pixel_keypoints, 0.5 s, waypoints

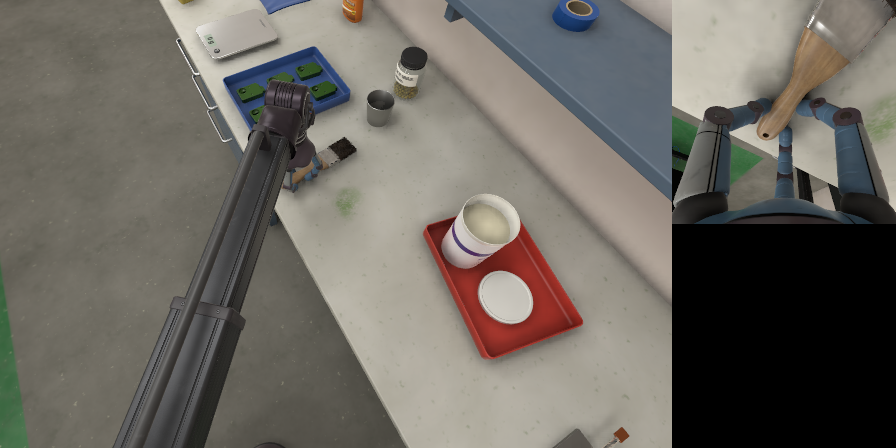R -94 -117 845, -2 43 90, 63 70 -32, 34, tips 0 -25 147, 19 13 145, -22 15 146. Camera 1607, 2 -44 -90

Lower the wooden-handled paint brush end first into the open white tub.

R455358434455402440465417445t500513495i496491497m506490497
